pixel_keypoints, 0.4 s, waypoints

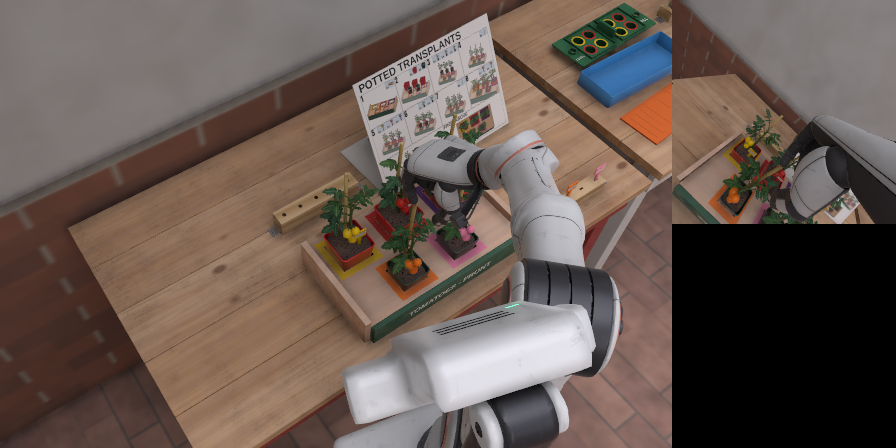R 168 -32 1281, -1 50 87, -69 -63 36, 23, tips 21 35 177, 22 97 178, 9 61 105, -14 57 94, -31 55 85. Base. Camera 2119, 0 -58 -82

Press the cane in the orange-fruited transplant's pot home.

R596427510595491509579470509t501500500i499499500m500501501r500500500l500500500 B500500500
